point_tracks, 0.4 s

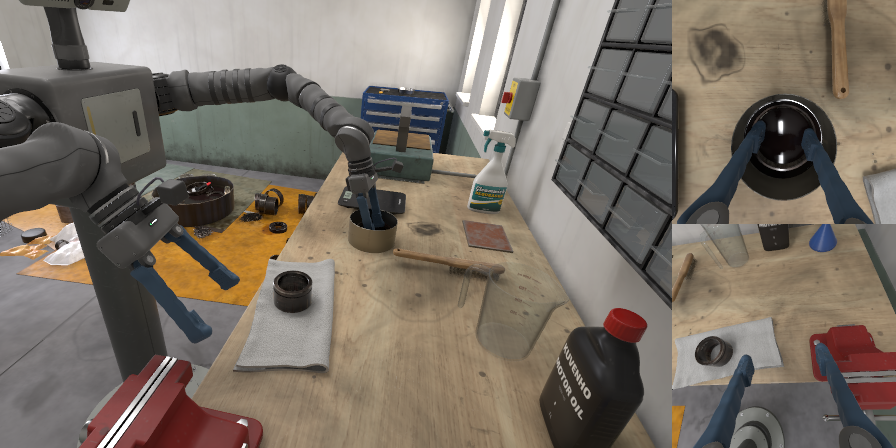R -176 114 531, 57 75 34, -9 47 -88, 96. L 105 9 1009, 24 90 36, -36 42 -83, 58. Camera 520, 6 -88 -47
0: (151.1, 240.8, 0.490)
1: (226.6, 277.8, 0.582)
2: (195.6, 331.4, 0.480)
10: (364.2, 185.1, 0.966)
11: (369.4, 232.7, 0.976)
12: (377.1, 220.4, 1.041)

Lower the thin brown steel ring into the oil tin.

0: (151.2, 240.8, 0.490)
1: (226.6, 277.7, 0.582)
2: (195.7, 331.3, 0.480)
10: (363.3, 192.7, 0.976)
11: (367.4, 241.5, 0.978)
12: (377.0, 225.6, 1.060)
